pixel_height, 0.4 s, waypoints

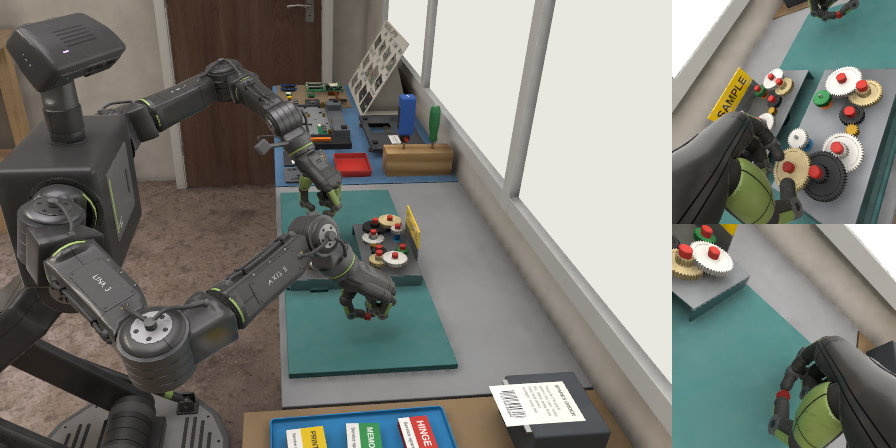R 70 674 848, 0 100 0, 98 0 22, 2, tips 18 34 106, 19 57 108, 6 45 63, -10 43 56, -22 42 51. L -26 631 1160, -1 100 0, -84 -1 54, 11, tips 18 -29 106, 18 -65 108, 6 -43 74, -10 -40 66, -21 -39 59. Base. Camera 715, 1 49 87, 100 -2 0

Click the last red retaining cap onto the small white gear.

R343266068500509500498t501505497i500496497m500500500r500499500l500500500 L354216047501447499500t500500500i500500500m500500500r500500500l500500501 B500500500
